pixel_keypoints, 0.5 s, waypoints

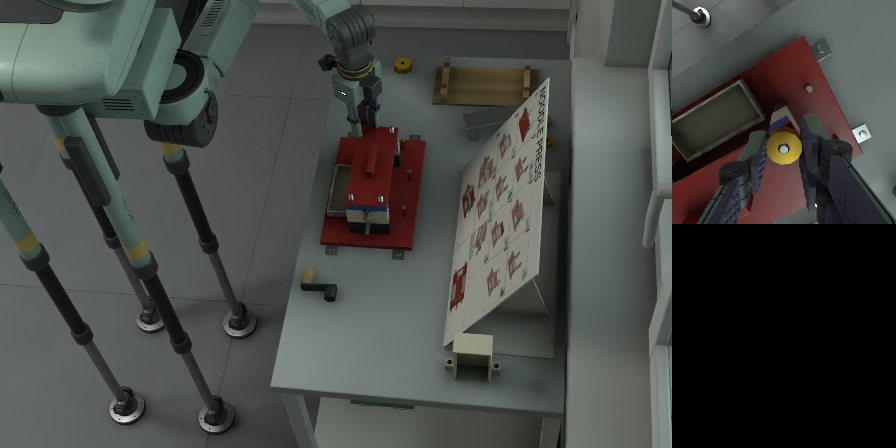R 51 -197 1927, 10 59 80, 63 -66 41, 24. Base. Camera 1560, -11 -59 -80

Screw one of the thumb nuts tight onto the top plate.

R521283500516363498535335501 B500500500
